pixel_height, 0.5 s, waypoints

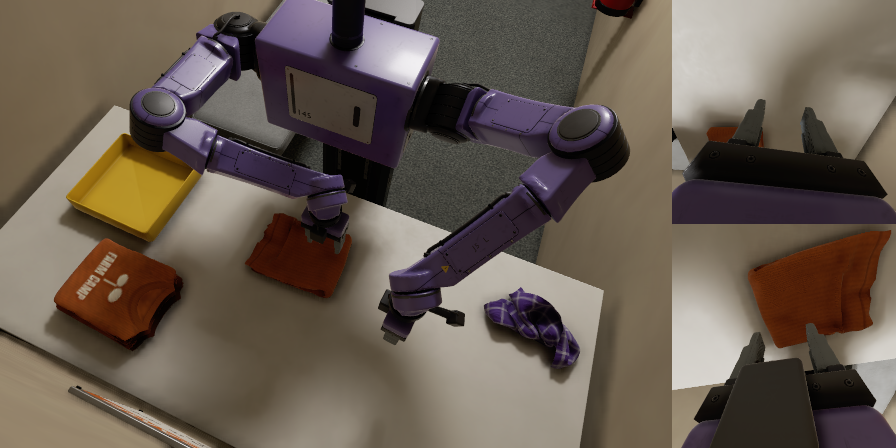R -3 961 491, 0 100 0, -91 0 42, 60. L 144 901 272, 0 100 1, -47 1 -88, 50. Base. Camera 1093, 2 87 49, 100 -2 0

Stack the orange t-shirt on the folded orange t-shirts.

R324240132 L396324192500501500500 B506500547
